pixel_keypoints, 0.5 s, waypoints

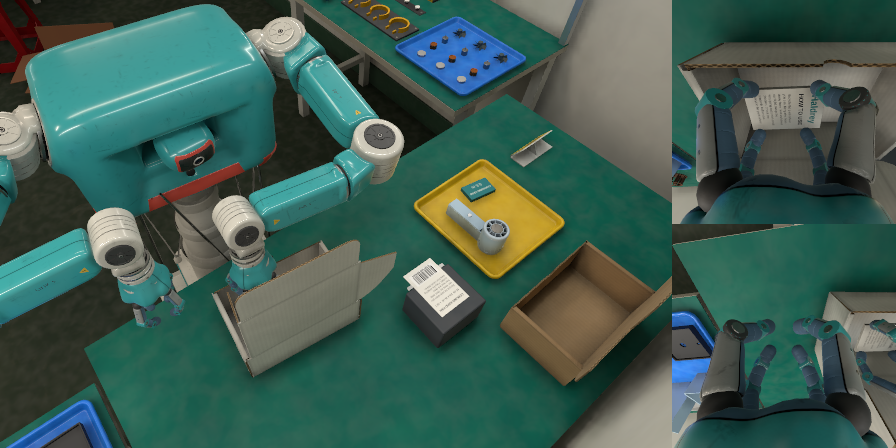R -318 153 876, 3 62 78, 97 16 -17, 31, tips 0 -22 123, 22 0 123, 0 22 123, -22 0 123. L -147 139 944, 6 66 75, 25 -74 63, 73, tips 0 45 123, 43 0 123, 0 -41 123, -38 0 123. Base. Camera 941, 0 -59 -81

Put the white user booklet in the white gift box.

R303571501312619502341628501t500500500i501500500m500500500r500500500 L417592554434616543421665556t500491499i477500495m500520496r518500496 B499500500
